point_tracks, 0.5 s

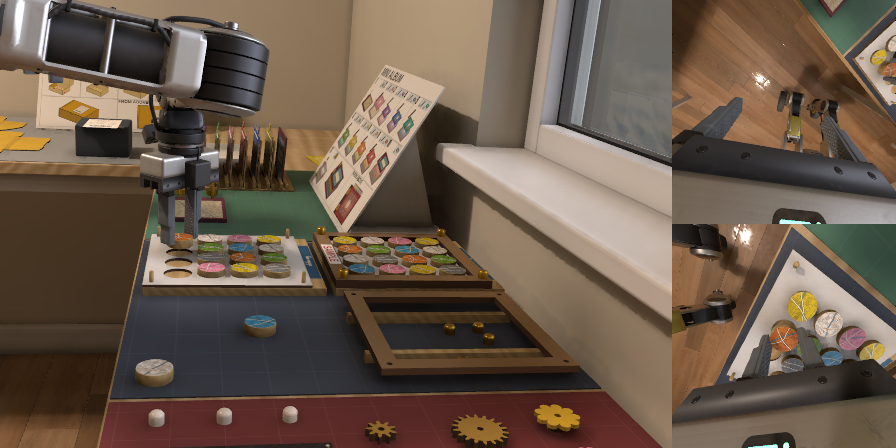R -229 13 1136, -7 96 27, 58 -19 80, 36. L -466 -243 1232, -7 96 27, 62 26 -74, 110. Base. Camera 384, 7 -96 -27
0: (179.9, 151.1, 1.103)
1: (164.2, 235.6, 1.113)
2: (192.5, 228.2, 1.158)
10: (38.7, -9.0, 1.200)
11: (55.8, 74.4, 1.184)
12: (28.2, 65.4, 1.281)
base: (0.000, 0.000, 0.000)

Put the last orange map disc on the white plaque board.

0: (179.8, 158.5, 1.106)
1: (173.5, 240.3, 1.131)
2: (183.6, 237.5, 1.146)
